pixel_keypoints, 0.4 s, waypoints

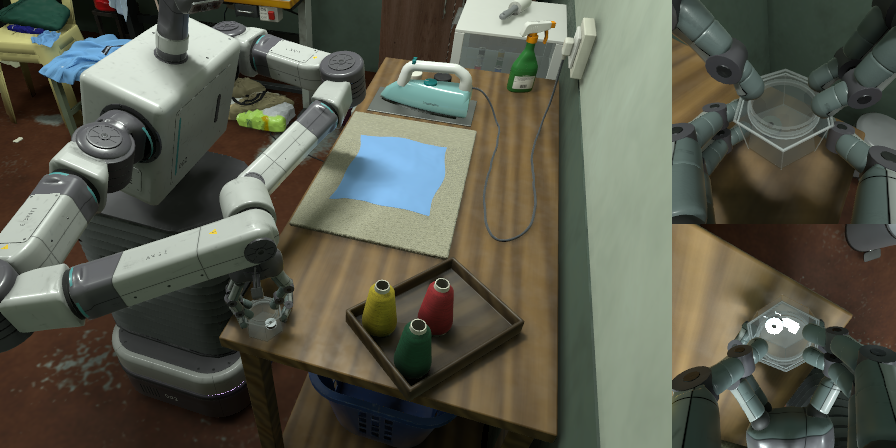R -136 149 929, 0 74 67, -98 14 -16, 30, tips 0 -23 144, 12 24 146, -12 24 146. L -138 176 962, 20 93 -32, -98 15 -16, 57, tips 0 37 145, 12 -38 146, -12 -37 147. Camera 800, 0 -74 -67

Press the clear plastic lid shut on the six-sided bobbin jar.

R418546493440610494409618493t500494501i500503501m500502501 L418548500411641501443632498t500484497i500509499m500517497
